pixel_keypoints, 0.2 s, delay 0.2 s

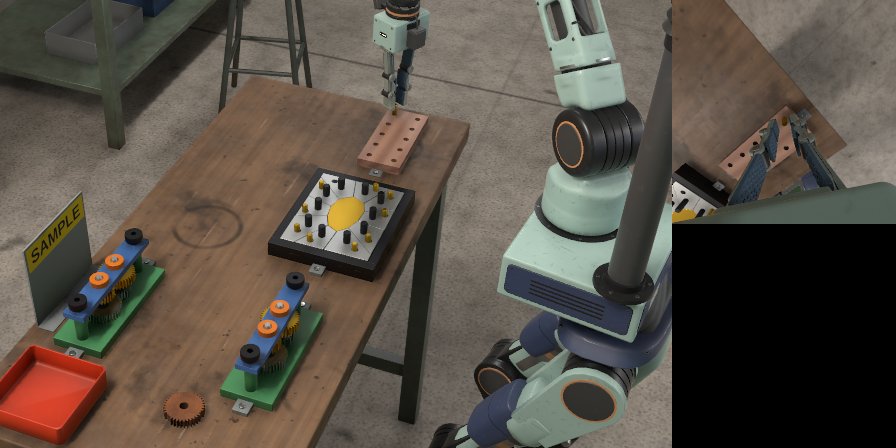R 117 -252 2059, -4 79 62, 73 -40 55, 21. Base. Camera 1126, 3 -79 -62

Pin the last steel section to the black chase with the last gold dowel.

R562234503 B500500500
